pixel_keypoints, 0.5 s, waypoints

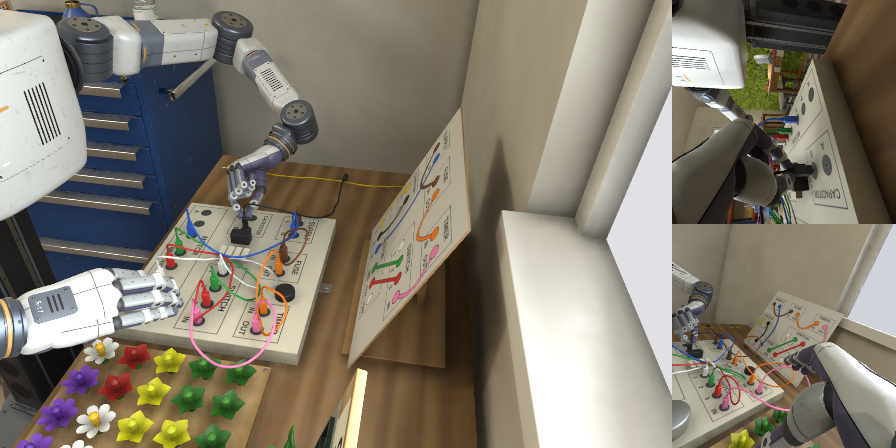R -261 109 639, 21 36 91, 84 -54 2, 96, tips 15 -12 123, 21 106 124, 4 106 125, -13 107 122, -28 104 102. L -181 -24 1018, -1 98 -18, 97 5 25, 0, tips 13 -41 123, 18 -56 125, 6 -44 65, -10 -41 58, -21 -40 53. Base. Camera 661, 2 -80 -60

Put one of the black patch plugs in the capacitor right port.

R227593500255665500332590500t500500500i500500500r500500500 L413402507417488509405487507t504485494i502517493m500499499r500499498l500499498 B500500500
